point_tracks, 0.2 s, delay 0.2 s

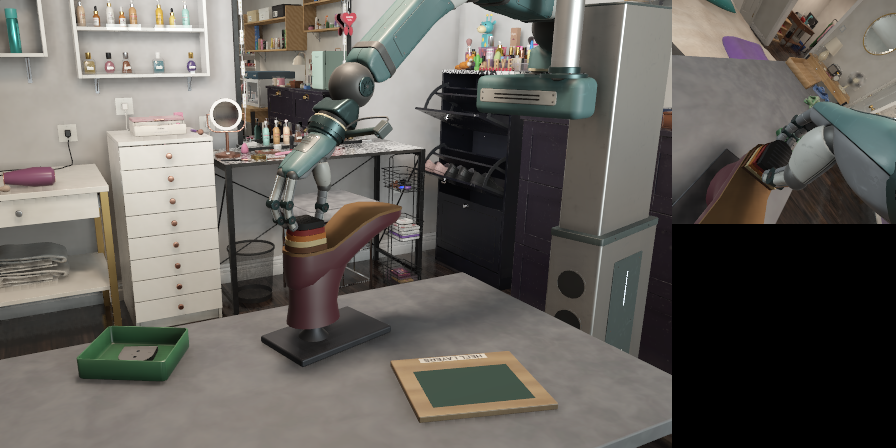R -53 -7 968, -2 97 26, -75 16 -65, 43, tips 14 13 124, 21 70 125, 4 72 124. Base. Camera 473, -1 -96 -26
0: (302.0, 143.8, 0.937)
1: (316.7, 215.9, 0.989)
2: (285.8, 222.0, 0.948)
3: (0.014, 0.013, 0.124)
4: (0.021, 0.070, 0.125)
5: (0.004, 0.072, 0.124)
base: (0.000, 0.000, 0.000)

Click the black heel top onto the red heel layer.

0: (302.0, 146.2, 0.938)
1: (313.8, 218.5, 0.986)
2: (290.3, 223.6, 0.955)
3: (0.017, 0.040, 0.120)
4: (0.020, 0.055, 0.121)
5: (0.004, 0.063, 0.123)
base: (0.000, 0.000, -0.001)
